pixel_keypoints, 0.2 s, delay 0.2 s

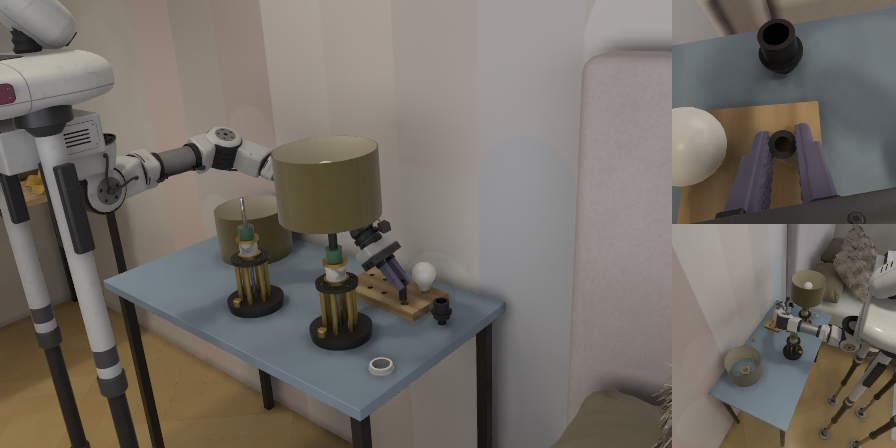R 162 146 1635, 59 79 -14, -61 33 -72, 18. Base. Camera 802, -8 -93 -35

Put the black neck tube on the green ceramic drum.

R515498523545553522540557530 B500500500
